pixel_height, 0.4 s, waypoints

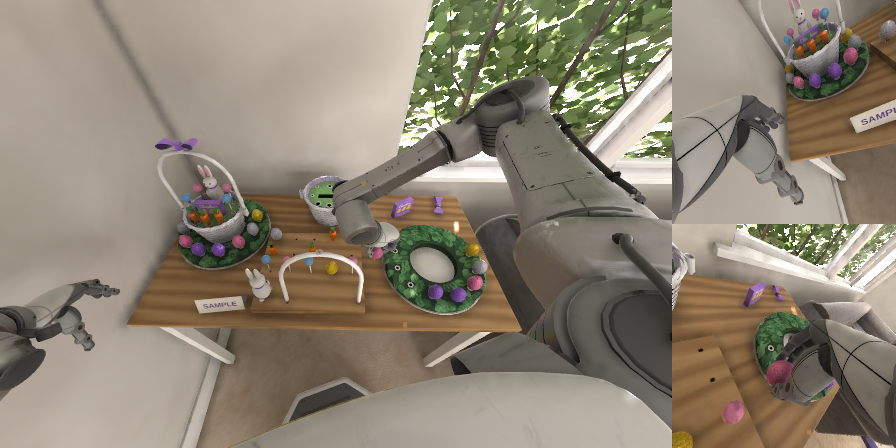R 126 572 393, -1 100 1, 85 0 53, 32, tips 14 26 134, 26 74 135, 7 74 135, -11 46 64. L -542 538 184, 0 100 0, 30 0 -96, 104, tips 9 10 133, 25 -112 135, 6 -113 135, -11 -113 131. Base. Head -17 49. Camera 722, 0 75 66, 100 0 0

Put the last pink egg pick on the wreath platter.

R408267123499508499485t500506499i499497500m500499499r500500500 L100315185500500500500 B500500500 E501500
